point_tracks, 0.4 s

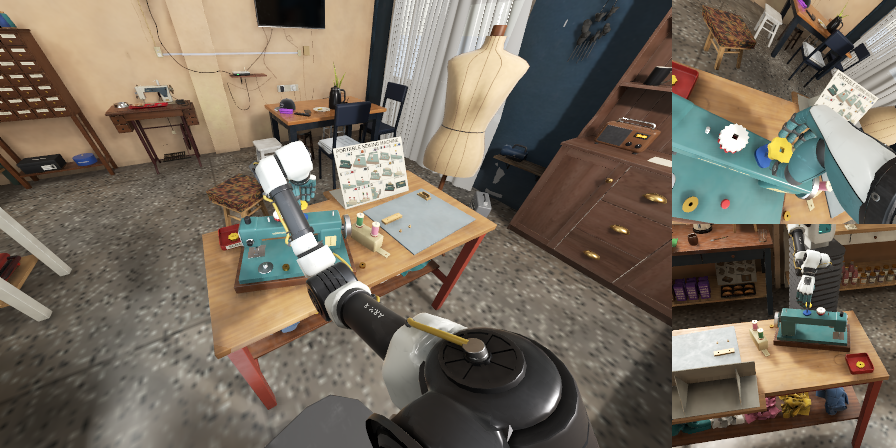R -119 -69 731, -1 76 65, -6 -65 76, 35, tips 15 23 124, 21 73 125, 4 74 125, -12 69 121, -27 71 109. Base. Head -39 38. Camera 682, 2 -77 -64
0: (294.7, 168.1, 0.654)
1: (298.0, 207.0, 0.710)
2: (299.1, 197.3, 0.752)
3: (0.015, 0.023, 0.124)
4: (0.021, 0.073, 0.125)
5: (0.004, 0.074, 0.125)
6: (-0.012, 0.069, 0.121)
7: (-0.027, 0.071, 0.109)
base: (0.000, 0.000, 0.000)
head: (-0.686, 0.670)

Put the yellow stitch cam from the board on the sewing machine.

0: (294.9, 171.5, 0.661)
1: (298.3, 208.3, 0.723)
2: (299.1, 201.1, 0.754)
3: (0.017, 0.042, 0.120)
4: (0.020, 0.062, 0.123)
5: (0.004, 0.067, 0.124)
